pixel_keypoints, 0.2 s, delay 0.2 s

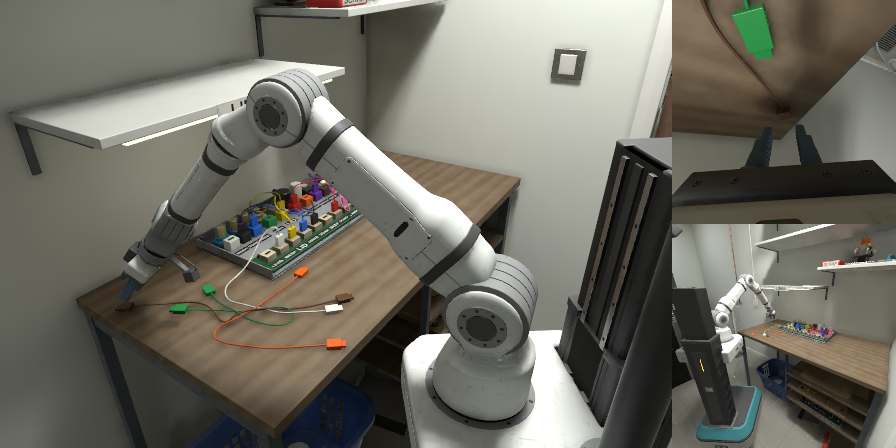R -440 141 1039, -59 65 48, -20 46 -86, 31. Base. Camera 651, -4 -88 -47

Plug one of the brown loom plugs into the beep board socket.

R313545499296586498282607498 B500500500
